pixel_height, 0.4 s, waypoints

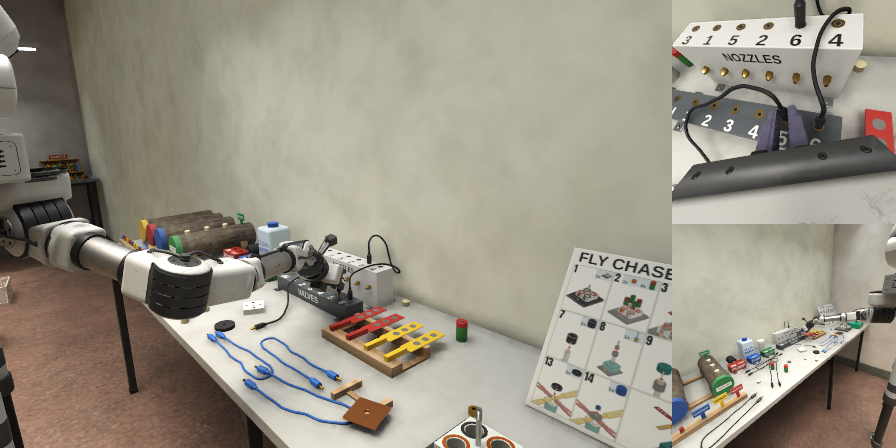R -15 430 1140, 38 61 69, 87 0 -49, 13. Base. Camera 504, -1 22 98, 100 4 0

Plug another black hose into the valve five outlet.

R336286068500500500487 B500500500
